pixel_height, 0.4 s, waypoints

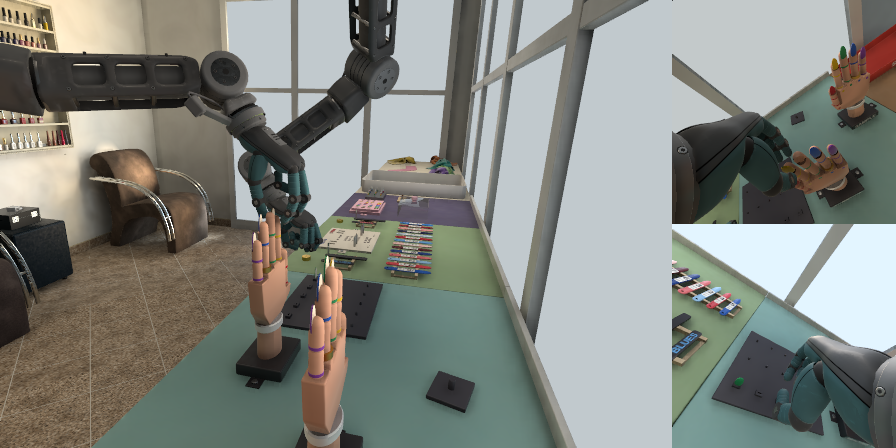R -75 326 869, 3 100 -1, 91 -3 -41, 6, tips 18 32 106, 18 62 108, 7 43 75, -10 40 66. L -96 165 625, -7 100 3, -97 -7 22, 25, tips 16 -27 124, 24 -67 125, 6 -67 126, -10 -40 60. Camera 425, 1 28 96, 100 -2 0

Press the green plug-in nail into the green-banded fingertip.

R313261058497482497499t500500500i500499500m500500500r500500500 L248193289501470493501t500501500i499500500m500500500r500500505
